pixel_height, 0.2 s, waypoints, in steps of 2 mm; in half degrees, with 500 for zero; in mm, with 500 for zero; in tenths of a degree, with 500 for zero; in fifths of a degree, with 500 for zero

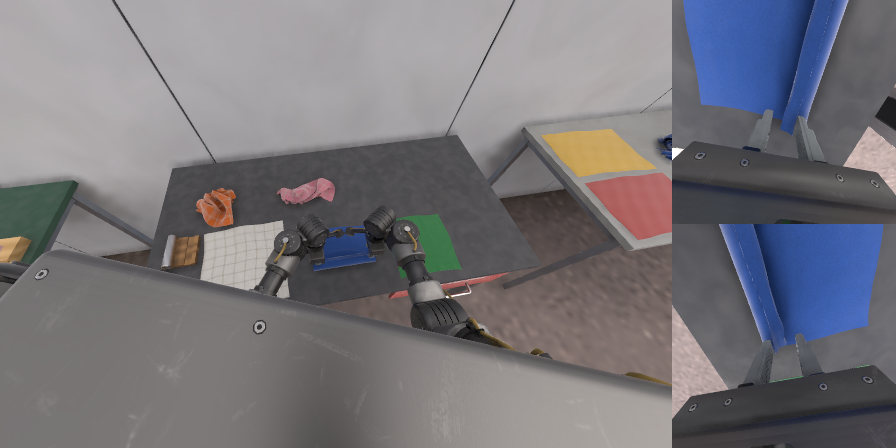R 128 774 334, 0 100 0, -14 0 99, 32. L -67 775 306, -1 100 0, 14 0 -99, 32. Base. Head 12 60. Camera 1623, 0 87 50, 100 0 0

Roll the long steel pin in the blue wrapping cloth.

R369248424500500500508 L317255424500500500508 B500500500
